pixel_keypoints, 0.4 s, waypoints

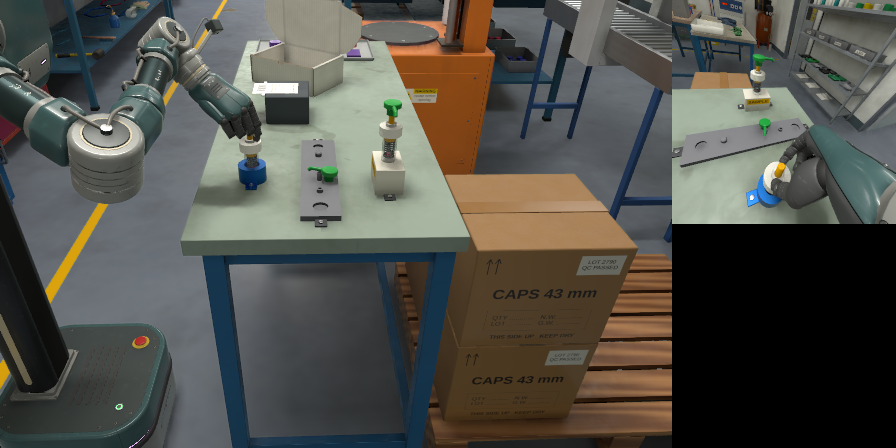R -175 -182 1060, 22 59 77, 79 36 -50, 10, tips 15 28 124, 15 66 126, 7 42 72, -10 39 64, -21 38 58. Base. Camera 554, 2 -83 -56

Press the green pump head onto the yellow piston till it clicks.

R392266482406336488424346477t500488500i500513500m499502502r500501501l500501501 B500500500
